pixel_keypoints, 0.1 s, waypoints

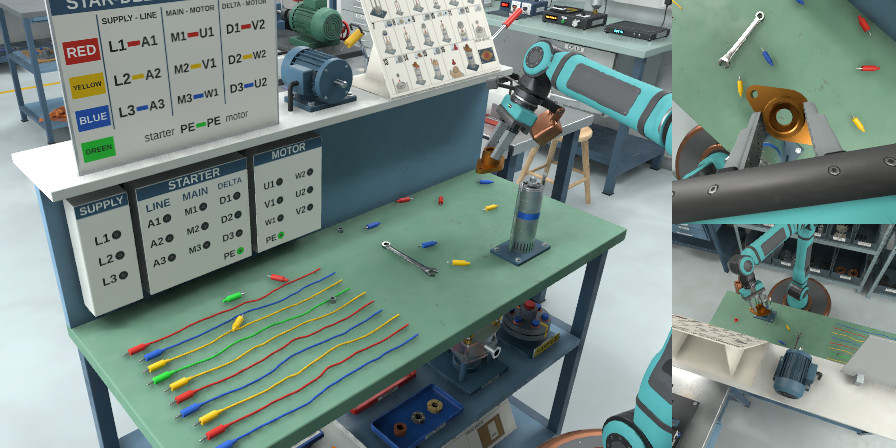R 369 -173 1508, -43 80 41, -7 -48 87, 42. Base. Camera 811, 2 -87 -48

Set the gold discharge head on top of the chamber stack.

R724307454694383461690370459 B500500500
